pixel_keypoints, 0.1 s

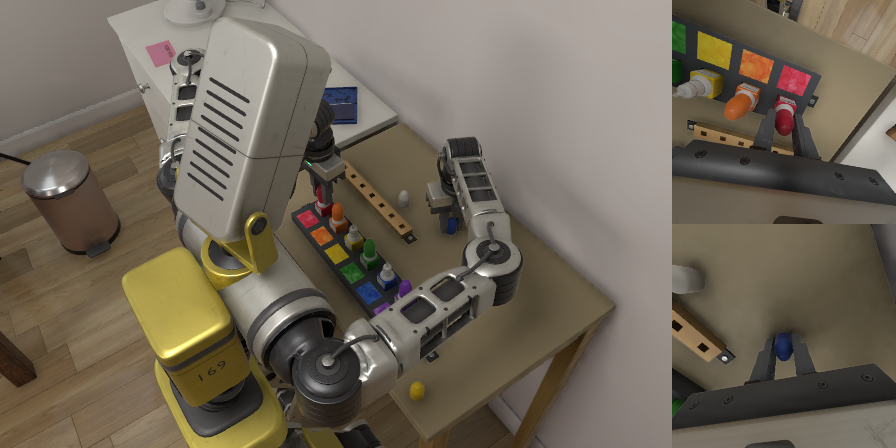R 248 3 1218, 6 64 77, 99 -16 5, 23. L -29 -64 1218, 6 65 76, -64 -56 53, 23. Base. Camera 962, -6 -65 -76

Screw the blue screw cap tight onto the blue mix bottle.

R619443501609502501618499500 L482393502486450498487460506 B500500500
